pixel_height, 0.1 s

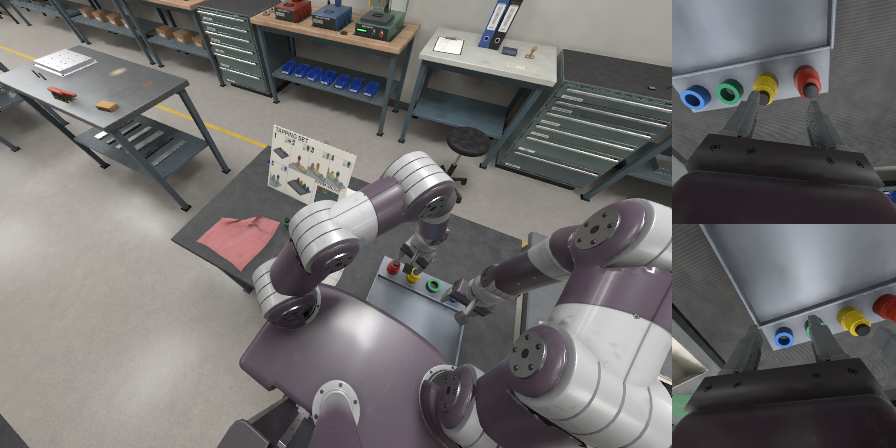R 366 711 156, 0 100 0, -81 0 59, 64. L 255 727 298, 2 100 1, -68 1 74, 64. Base. Camera 851, 0 85 53, 100 0 0

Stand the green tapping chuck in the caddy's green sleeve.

R436295134500491500500 L395255127501515495500 B500500500
